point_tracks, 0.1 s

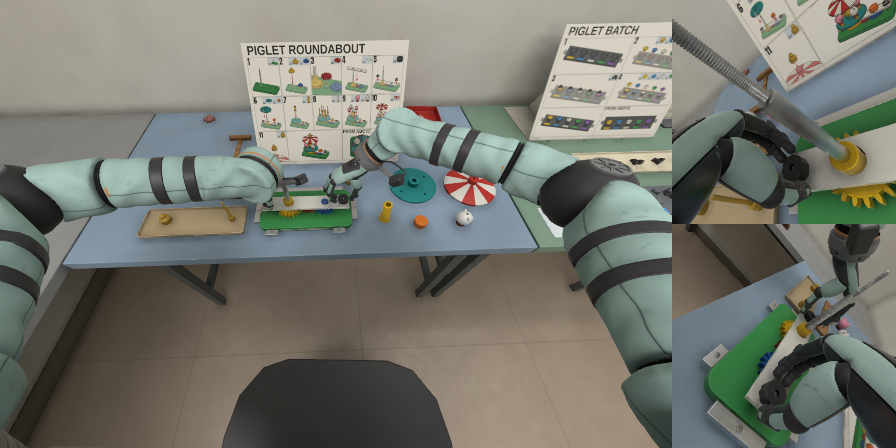R 18 -66 593, 0 55 84, -100 2 -1, 30, tips 13 18 104, 20 61 105, 6 61 105. L -171 -60 589, 0 54 84, 52 72 -46, 30, tips 13 -18 105, 20 -61 105, 6 -61 105. Base. Head 1 46. Camera 518, 0 -54 -84
0: (343.9, 159.2, 0.492)
1: (352.5, 196.2, 0.593)
2: (332.2, 196.6, 0.593)
3: (0.013, 0.018, 0.104)
4: (0.020, 0.061, 0.105)
5: (0.006, 0.061, 0.105)
10: (251.0, 162.1, 0.488)
11: (269.6, 205.8, 0.578)
12: (261.5, 192.0, 0.601)
13: (0.013, -0.018, 0.105)
14: (0.020, -0.061, 0.105)
15: (0.006, -0.061, 0.105)
base: (0.000, 0.000, 0.000)
head: (0.017, 0.803)

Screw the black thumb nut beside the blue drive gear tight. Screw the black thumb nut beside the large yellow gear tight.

0: (343.9, 159.2, 0.492)
1: (350.7, 196.3, 0.593)
2: (333.9, 196.6, 0.593)
3: (0.013, 0.023, 0.104)
4: (0.020, 0.057, 0.105)
5: (0.006, 0.057, 0.105)
10: (251.0, 161.9, 0.489)
11: (268.7, 204.5, 0.580)
12: (262.3, 193.6, 0.599)
13: (0.013, -0.024, 0.105)
14: (0.020, -0.056, 0.105)
15: (0.006, -0.056, 0.105)
